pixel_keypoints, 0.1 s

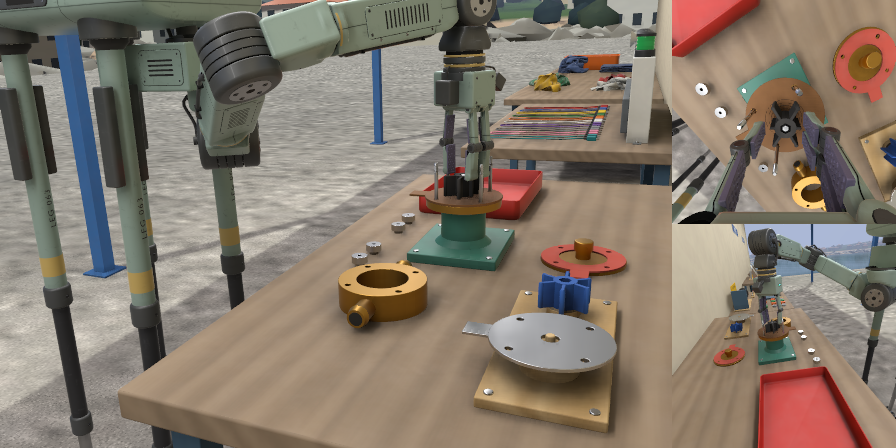R 204 -95 1006, 4 96 28, 58 21 -79, 48. Base. Camera 350, -5 -96 -29

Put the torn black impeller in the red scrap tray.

R626313505610421504641430505 B500500500
